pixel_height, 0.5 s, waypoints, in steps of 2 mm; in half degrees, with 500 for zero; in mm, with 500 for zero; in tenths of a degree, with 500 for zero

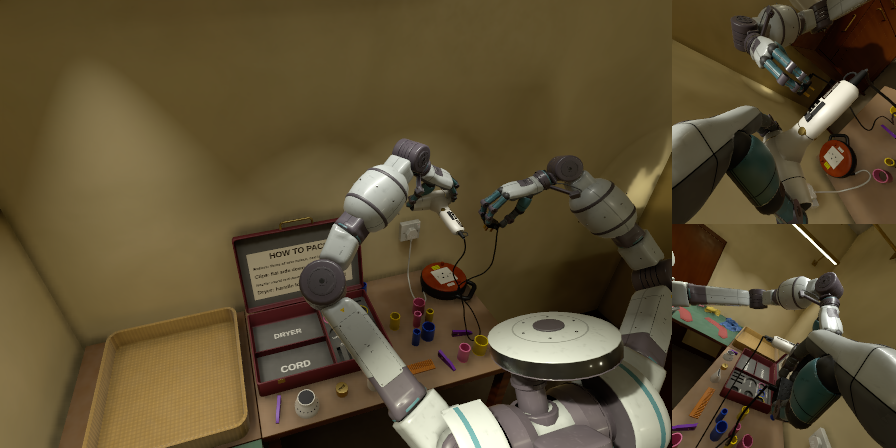R 493 747 1081, -39 92 -4, -91 -40 -12, 41, tips 21 29 153, 31 89 155, 6 92 154. L 290 712 1157, -11 91 40, -97 -1 -25, 119, tips 21 11 151, 31 -138 149, 6 -136 152. Base. Camera 1249, -2 57 82, 100 3 0

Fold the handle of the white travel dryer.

R513202290499504511485t505543484i499469490m501485495 L444169318501507500495t497463502i498536507m500523502 B501501500
